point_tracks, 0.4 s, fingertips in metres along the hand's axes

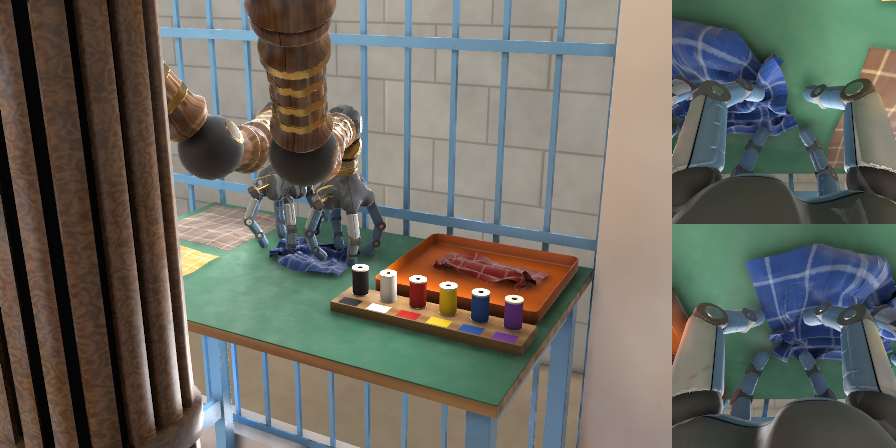R 20 59 1700, 2 94 33, -24 -32 92, 80, tips 0 -50 179, 50 0 179, 0 50 179, -50 0 179. L -115 33 1780, 3 94 34, -97 11 -22, 81, tips 0 50 179, 50 0 179, 0 -50 179, -50 0 179. Base. Camera 618, -2 -94 -33
0: (343.1, 197.7, 1.660)
1: (350.1, 258.0, 1.654)
2: (338.4, 242.0, 1.746)
3 thumb: (0.000, -0.050, 0.179)
4 index: (0.050, 0.000, 0.179)
5 middle: (0.000, 0.050, 0.179)
6 ring: (-0.050, 0.000, 0.179)
10: (282.2, 187.6, 1.739)
11: (263.2, 239.9, 1.769)
12: (306.2, 235.1, 1.791)
13 thumb: (0.000, 0.050, 0.179)
14 index: (0.050, 0.000, 0.179)
15 middle: (0.000, -0.050, 0.179)
16 ring: (-0.050, 0.000, 0.179)
base: (0.000, 0.000, 0.000)

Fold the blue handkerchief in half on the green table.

0: (343.6, 197.7, 1.660)
1: (350.6, 258.0, 1.654)
2: (338.9, 242.0, 1.746)
3 thumb: (0.000, -0.050, 0.178)
4 index: (0.051, 0.000, 0.179)
6 ring: (-0.050, 0.000, 0.178)
10: (281.9, 187.4, 1.741)
11: (262.9, 239.7, 1.770)
12: (305.8, 234.9, 1.792)
13 thumb: (0.000, 0.050, 0.178)
15 middle: (0.000, -0.051, 0.179)
